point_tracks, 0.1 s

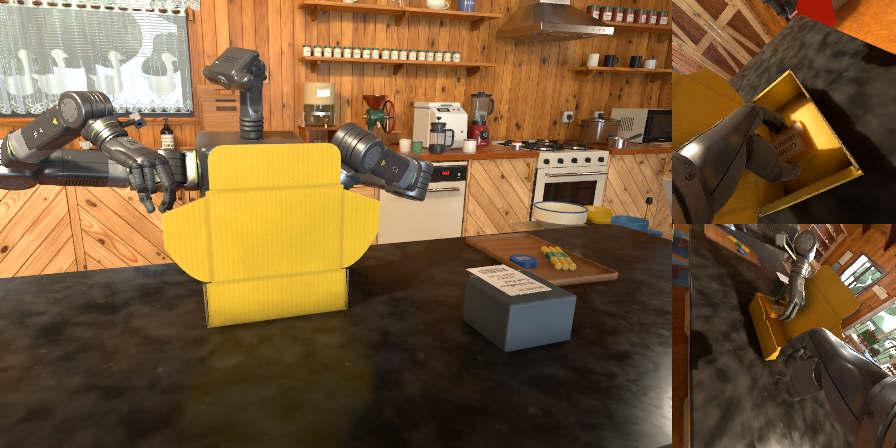R -339 -36 869, 15 97 20, 91 -6 -41, 21, tips 15 29 125, 24 64 125, 6 65 125, -10 40 66, -21 39 59. L -70 61 818, -1 96 27, 95 -7 30, 51, tips 15 -12 125, 24 -78 125, 6 -78 126, -10 -42 56, -22 -42 51. Base. Camera 353, 1 -96 -27
0: (141.9, 140.7, 0.845)
1: (148.8, 204.9, 0.878)
2: (164.9, 203.3, 0.861)
3: (0.015, 0.029, 0.125)
4: (0.024, 0.064, 0.125)
5: (0.006, 0.065, 0.125)
6: (-0.010, 0.040, 0.066)
7: (-0.021, 0.039, 0.059)
10: (295.0, 191.4, 0.786)
11: (315.0, 255.4, 0.829)
12: (275.9, 259.1, 0.807)
13: (0.015, -0.012, 0.125)
14: (0.024, -0.078, 0.125)
15: (0.006, -0.078, 0.126)
16: (-0.010, -0.042, 0.056)
17: (-0.022, -0.042, 0.051)
base: (0.000, 0.000, 0.000)

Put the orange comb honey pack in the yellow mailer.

0: (142.1, 140.6, 0.845)
1: (149.0, 204.8, 0.878)
2: (165.0, 203.2, 0.861)
3: (0.015, 0.029, 0.124)
5: (0.006, 0.064, 0.125)
10: (296.1, 211.3, 0.795)
11: (311.8, 274.0, 0.836)
12: (281.3, 277.3, 0.819)
13: (0.015, -0.024, 0.124)
14: (0.024, -0.072, 0.125)
15: (0.006, -0.072, 0.125)
16: (-0.011, -0.042, 0.056)
